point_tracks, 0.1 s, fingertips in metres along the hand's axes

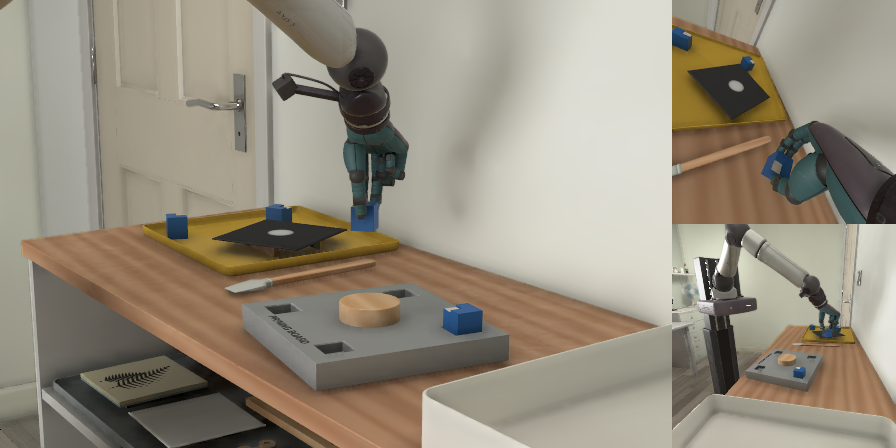R 39 -24 1519, 0 98 22, 25 -21 95, 26, tips 15 27 123, 24 68 125, 7 69 125, -10 42 56, -22 42 51. Base. Camera 419, 0 -98 -22
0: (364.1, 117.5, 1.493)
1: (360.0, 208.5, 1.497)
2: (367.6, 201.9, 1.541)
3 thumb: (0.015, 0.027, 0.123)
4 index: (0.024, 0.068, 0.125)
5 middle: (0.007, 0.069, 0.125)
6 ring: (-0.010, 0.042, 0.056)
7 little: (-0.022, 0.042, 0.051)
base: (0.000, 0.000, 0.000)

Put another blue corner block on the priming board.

0: (377.4, 123.3, 1.437)
1: (376.8, 216.7, 1.447)
2: (376.3, 211.7, 1.478)
3 thumb: (0.018, 0.048, 0.116)
4 index: (0.023, 0.057, 0.122)
5 middle: (0.006, 0.058, 0.121)
6 ring: (-0.011, 0.042, 0.056)
7 little: (-0.021, 0.042, 0.051)
